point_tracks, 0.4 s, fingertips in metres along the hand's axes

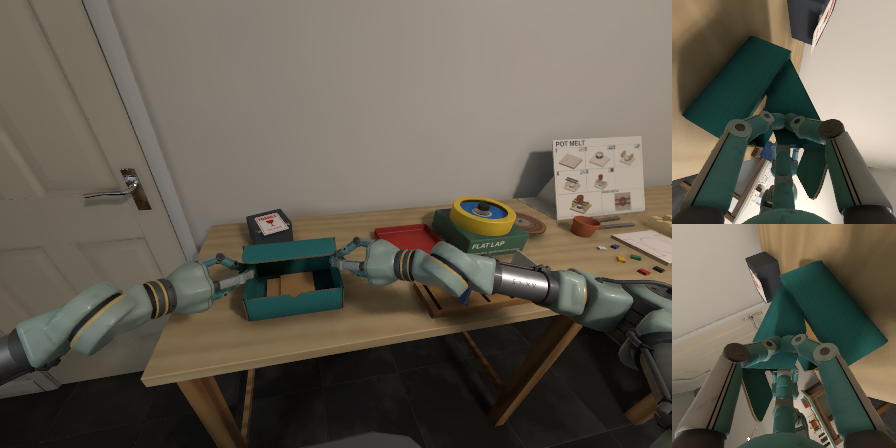R 9 80 573, -77 2 64, -24 92 -32, 3, tips 0 -9 146, 6 -1 145, -12 8 150. L -202 104 540, 53 -10 84, -49 -84 21, 3, tips 0 7 145, 6 -2 144, -12 -8 150. Camera 481, 0 -85 -52
0: (385.7, 262.1, 0.496)
1: (340.0, 252.9, 0.576)
2: (337.6, 262.6, 0.569)
3 thumb: (0.000, -0.009, 0.146)
4 index: (0.006, -0.001, 0.145)
5 middle: (-0.012, 0.008, 0.150)
10: (185.1, 288.5, 0.439)
11: (240.1, 266.0, 0.543)
12: (244.4, 275.2, 0.538)
13 thumb: (0.000, 0.007, 0.145)
14 index: (0.006, -0.002, 0.144)
15 middle: (-0.012, -0.008, 0.150)

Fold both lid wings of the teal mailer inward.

0: (383.8, 262.5, 0.500)
1: (338.2, 254.8, 0.579)
2: (336.1, 263.7, 0.572)
3 thumb: (0.000, 0.005, 0.139)
4 index: (-0.009, -0.005, 0.136)
5 middle: (0.010, -0.006, 0.135)
10: (184.5, 292.8, 0.433)
11: (235.5, 258.0, 0.542)
12: (250.7, 292.1, 0.524)
13 thumb: (0.000, 0.040, 0.147)
14 index: (0.035, -0.020, 0.147)
15 middle: (-0.037, -0.021, 0.146)
